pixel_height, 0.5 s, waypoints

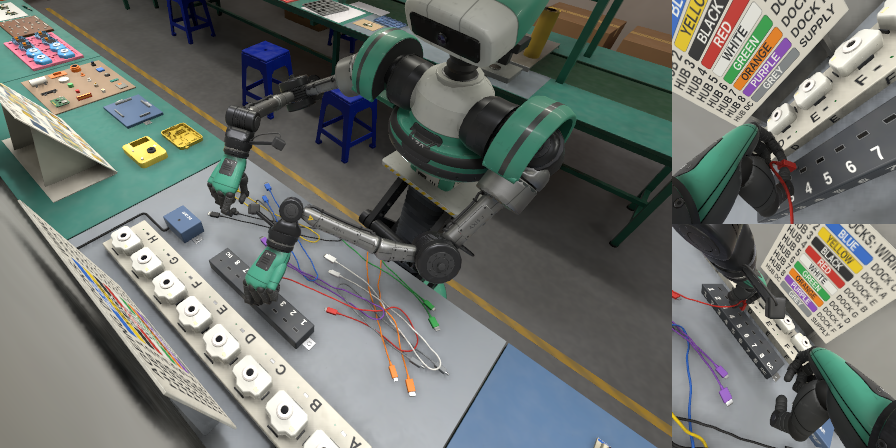R -212 670 643, 1 100 0, -36 0 -93, 11, tips 18 29 106, 18 65 107, 6 43 74, -10 40 66, -22 39 60. L -117 733 420, 9 98 -18, 59 9 80, 0, tips 16 -35 107, 19 -54 109, 6 -45 63, -10 -43 56, -22 -42 51. Base. Camera 796, 4 74 67, 100 -6 0

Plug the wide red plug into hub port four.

R236207126500500500501t500500500i500500500m500500500r500500500l500500500 L264298056499498501500t504477485i506522483r500500500l500500500 B500500500
